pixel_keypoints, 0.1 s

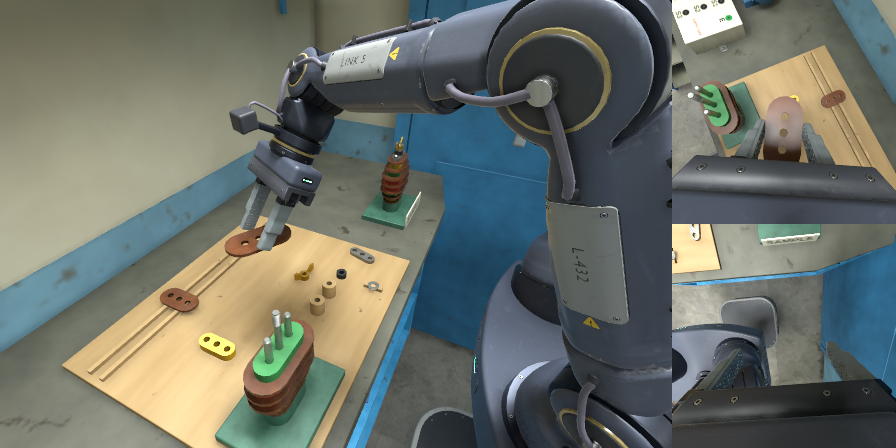R 389 -195 741, -2 83 56, 42 -50 76, 110. L -114 11 514, -43 87 25, -57 -47 67, 49. Base. Camera 534, 2 -83 -56

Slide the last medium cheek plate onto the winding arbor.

R702270500682375500683348500 L457402416413513401438543415 B500500500
